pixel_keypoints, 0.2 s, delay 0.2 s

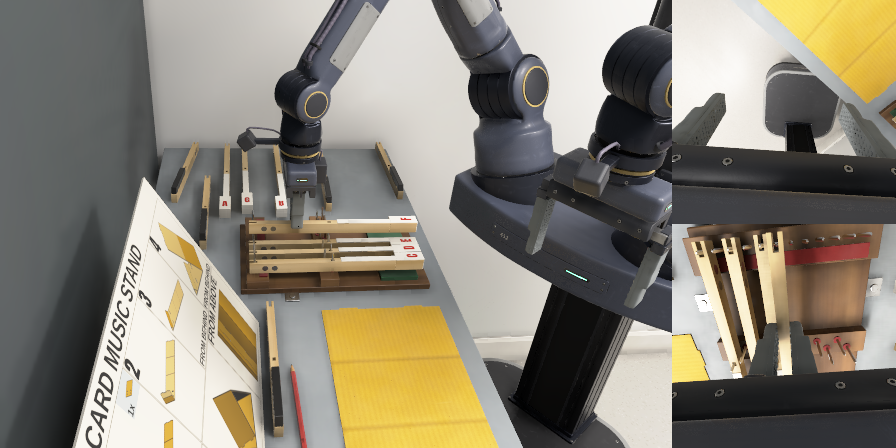R -69 -10 1068, -8 84 54, -13 -54 83, 11. L 274 48 679, -7 84 54, -68 -44 59, 110. Base. Camera 1444, 7 -84 -54

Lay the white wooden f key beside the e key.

R464412511459507514459498505 L779420500
